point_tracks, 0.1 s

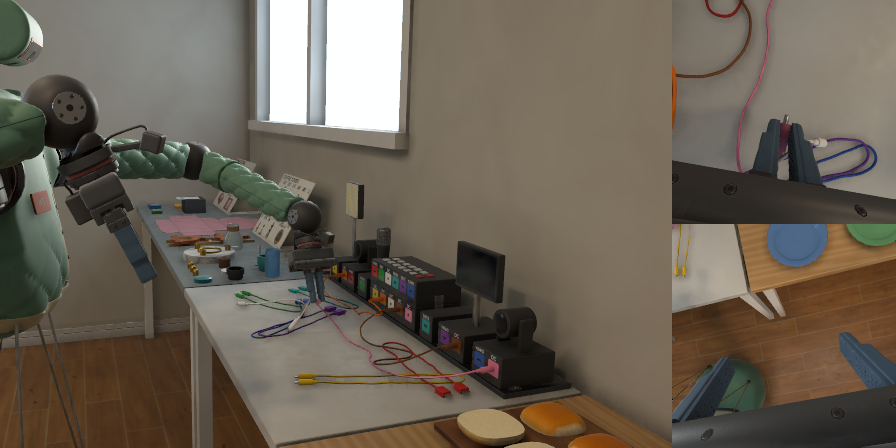R -253 48 857, 38 88 30, 36 16 -92, 110. L -47 183 1651, 16 96 -23, -91 5 -42, 11. Base. Camera 549, 2 -99 -17
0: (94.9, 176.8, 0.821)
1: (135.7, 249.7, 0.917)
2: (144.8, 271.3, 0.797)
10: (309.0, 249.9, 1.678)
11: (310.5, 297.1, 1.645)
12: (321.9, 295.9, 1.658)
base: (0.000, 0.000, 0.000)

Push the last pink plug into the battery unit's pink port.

0: (94.7, 176.7, 0.821)
1: (135.5, 249.7, 0.917)
2: (144.6, 271.3, 0.797)
10: (317.2, 250.7, 1.662)
11: (327.8, 297.5, 1.638)
12: (333.5, 296.0, 1.652)
